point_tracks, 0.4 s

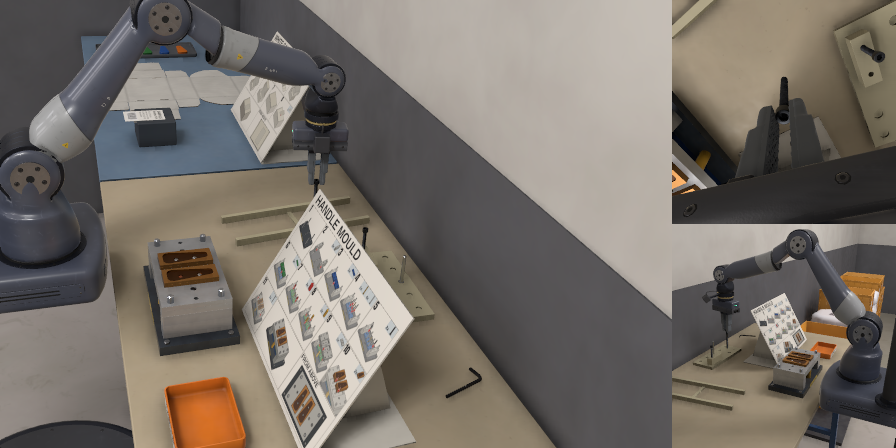R -41 -98 1541, -8 87 49, 99 1 15, 12. Base. Camera 899, 7 -87 -49
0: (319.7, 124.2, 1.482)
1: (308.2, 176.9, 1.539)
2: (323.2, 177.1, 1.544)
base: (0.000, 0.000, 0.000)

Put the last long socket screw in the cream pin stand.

0: (362.0, 131.6, 1.477)
1: (351.9, 183.8, 1.536)
2: (361.3, 184.7, 1.536)
